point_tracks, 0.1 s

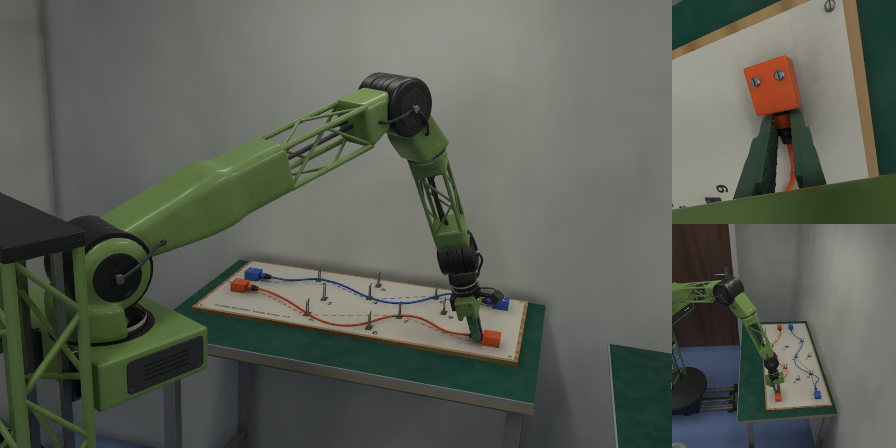R 365 293 1950, 27 89 36, -30 44 -85, 16. Base. Camera 859, 4 -96 -29
0: (467.2, 296.9, 1.906)
1: (478.0, 333.0, 1.965)
2: (476.1, 340.8, 1.935)
base: (0.000, 0.000, 0.000)

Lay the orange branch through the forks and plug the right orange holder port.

0: (467.1, 296.8, 1.907)
1: (478.4, 331.7, 1.970)
2: (475.8, 342.1, 1.930)
